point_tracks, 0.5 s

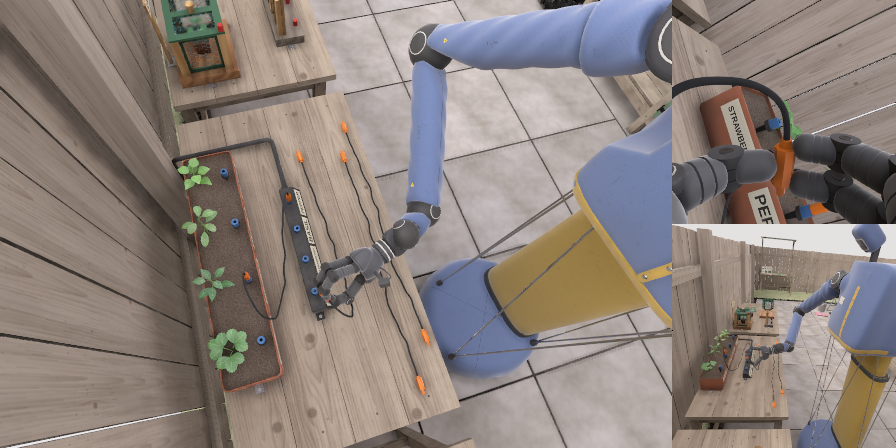R -33 183 990, -80 59 -12, -35 -61 -71, 9, tips 0 -17 157, 15 16 159, -15 15 159. Base. Camera 1170, 5 -37 -93
0: (359.9, 267.5, 1.004)
1: (323.9, 299.6, 1.001)
2: (319.6, 294.0, 0.980)
3: (0.000, -0.017, 0.157)
4: (0.015, 0.016, 0.159)
5: (-0.015, 0.015, 0.159)
base: (0.000, 0.000, 0.000)

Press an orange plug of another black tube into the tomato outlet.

0: (354.1, 261.8, 1.040)
1: (318.0, 291.3, 1.021)
2: (313.7, 284.8, 1.021)
3: (0.000, 0.004, 0.144)
4: (0.015, -0.003, 0.149)
5: (-0.015, -0.004, 0.148)
base: (0.000, 0.000, 0.001)
